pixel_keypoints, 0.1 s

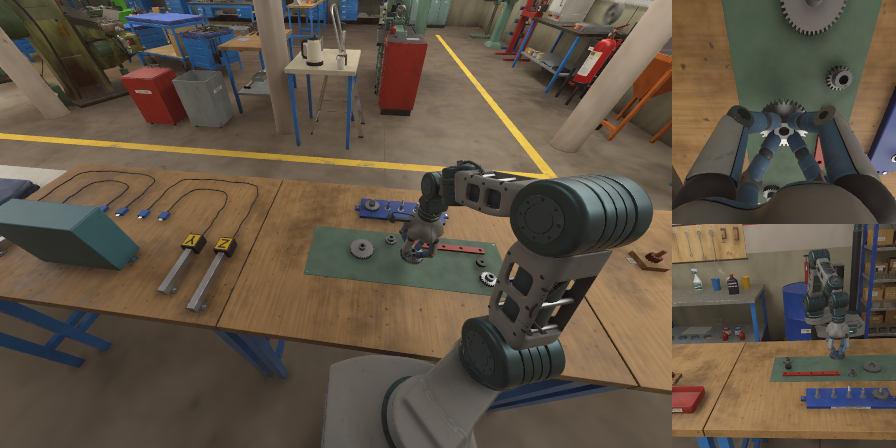R 250 84 760, -1 68 74, 79 -45 42, 19, tips 0 -19 156, 19 0 157, 0 19 157, -19 0 157. Base. Camera 696, 0 -68 -74

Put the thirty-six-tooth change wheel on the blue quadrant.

R582478531570520532574515523t500518490i472500483m500472483r528500483
